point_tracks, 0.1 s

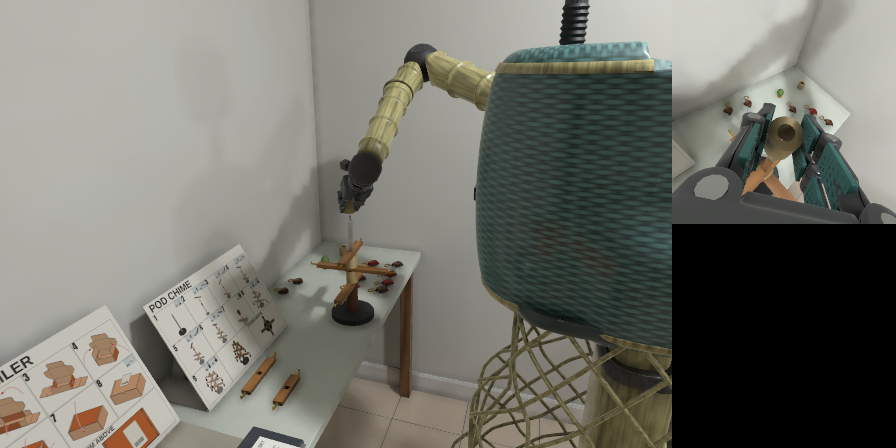R 39 -65 1453, -16 34 93, 97 -12 21, 32. Base. Camera 803, -4 -94 -33
0: (355.7, 185.2, 1.342)
1: (339.6, 202.6, 1.447)
2: (356.1, 200.7, 1.458)
base: (0.000, 0.000, 0.000)

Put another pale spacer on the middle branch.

0: (356.4, 191.4, 1.340)
1: (345.4, 207.7, 1.449)
2: (351.7, 207.0, 1.453)
